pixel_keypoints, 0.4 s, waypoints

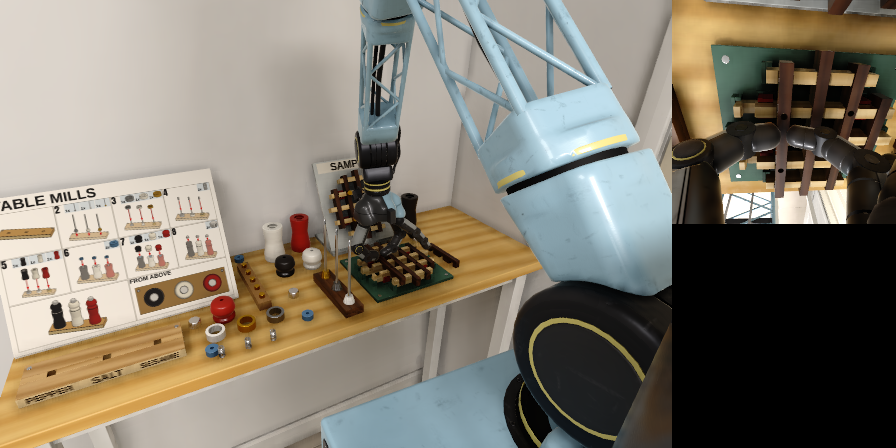R 108 80 974, 8 88 47, 89 -27 35, 4, tips 0 -15 158, 30 121 160, 0 12 161, -30 119 162. Base. Camera 547, -1 -90 -44

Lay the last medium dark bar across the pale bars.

R541485502539551504545547501t500510494i500500500m500484491r500500500 B500500500
